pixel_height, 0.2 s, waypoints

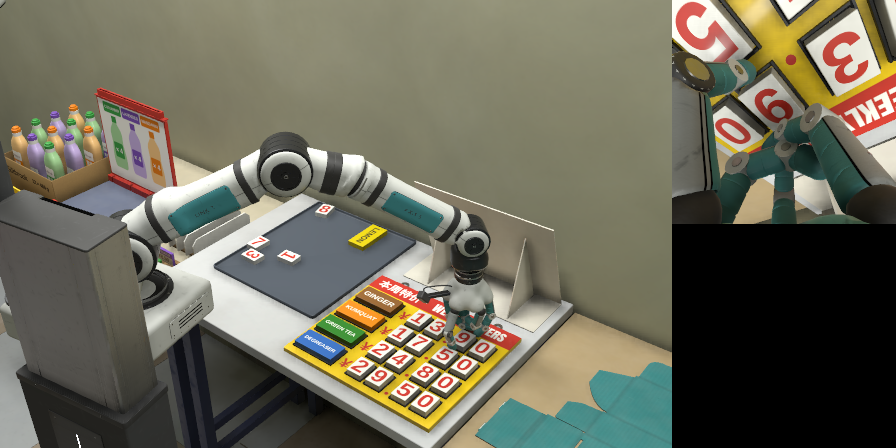R 243 1141 1398, 1 100 1, 67 -1 75, 51, tips 0 -49 147, -14 4 117, 15 21 147, -15 21 147, 20 7 91. Base. Camera 1173, -2 52 85, 100 4 0

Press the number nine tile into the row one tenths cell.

R463327052500499501501t500501499i497502496m500501500r500501500l500499502 B500499500
